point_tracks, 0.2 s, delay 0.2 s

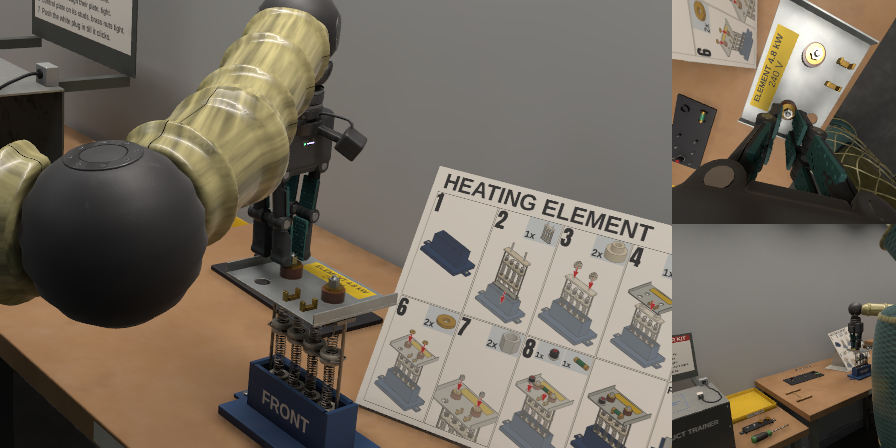R -59 18 1206, -9 93 35, -68 20 -70, 16. Camera 646, 9 -94 -34
0: (289.0, 132.9, 1.164)
1: (292.5, 236.3, 1.219)
2: (268.4, 243.4, 1.193)

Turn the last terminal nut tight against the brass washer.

0: (285.0, 136.1, 1.150)
1: (275.4, 237.6, 1.209)
2: (275.9, 250.6, 1.176)
